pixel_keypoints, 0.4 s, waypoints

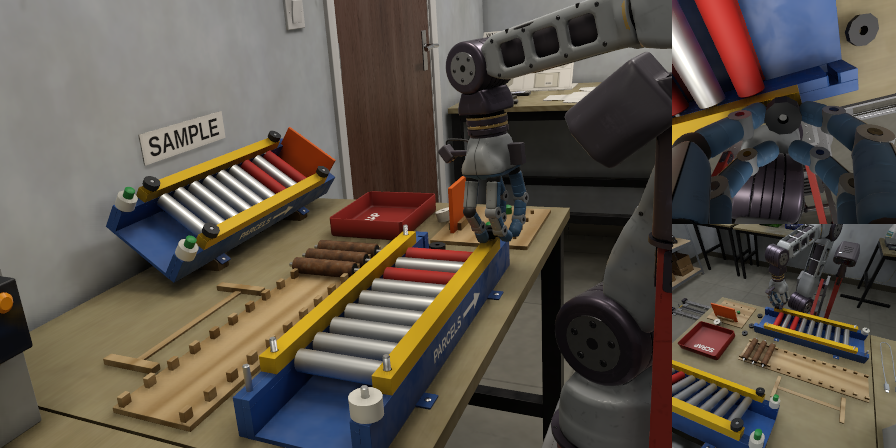R 252 9 1034, 17 96 23, 66 -28 69, 24, tips 18 -20 147, 18 20 146, -18 11 145, -18 -13 145. Camera 434, -10 -95 -30

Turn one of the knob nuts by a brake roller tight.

R650396499643512512663510479t500507498i500492498m500499499r500501500
